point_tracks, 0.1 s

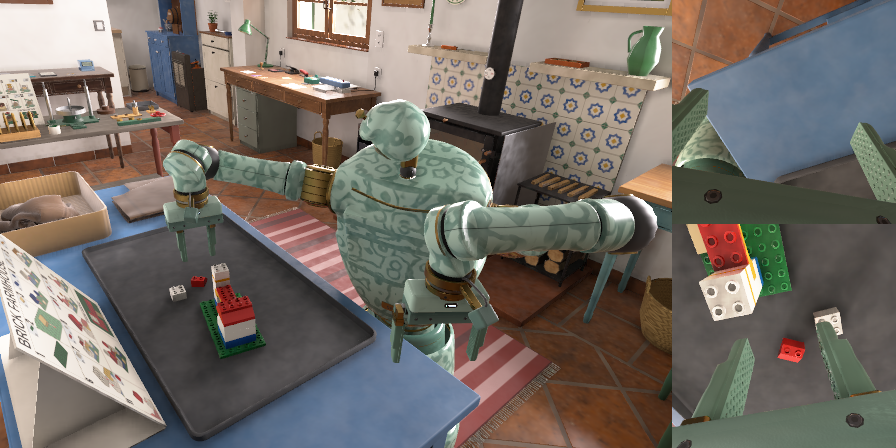R -305 63 982, -4 89 46, -88 18 -44, 49. L 151 196 682, -5 89 45, -99 -1 -10, 110. Base. Camera 664, 4 -89 -46
0: (191.5, 202.0, 0.927)
1: (212.9, 248.0, 0.997)
2: (181.0, 254.7, 0.967)
10: (446.2, 286.3, 0.628)
11: (391.9, 351.7, 0.676)
12: (474.2, 349.8, 0.689)
base: (0.000, 0.000, 0.000)

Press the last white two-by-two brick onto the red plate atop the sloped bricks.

0: (181.5, 210.6, 0.946)
1: (202.7, 255.2, 1.017)
2: (171.2, 261.8, 0.986)
10: (446.3, 286.1, 0.628)
11: (392.1, 351.5, 0.676)
12: (474.3, 349.6, 0.689)
